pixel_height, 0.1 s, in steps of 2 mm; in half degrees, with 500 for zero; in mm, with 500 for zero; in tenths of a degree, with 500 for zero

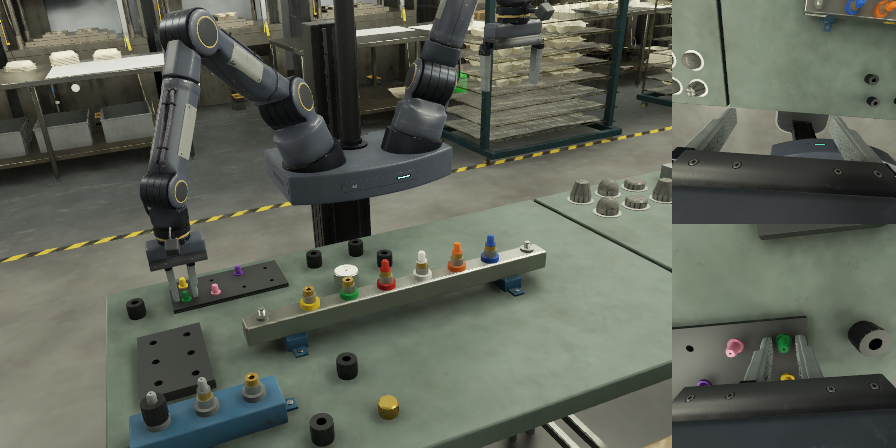R -348 588 1005, 0 100 0, -94 0 -35, 27. L 354 251 1232, 0 100 0, -94 0 -35, 110. Base. Camera 1437, -3 41 91, 100 7 0

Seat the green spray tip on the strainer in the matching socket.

R184291424500500500480 B500500500
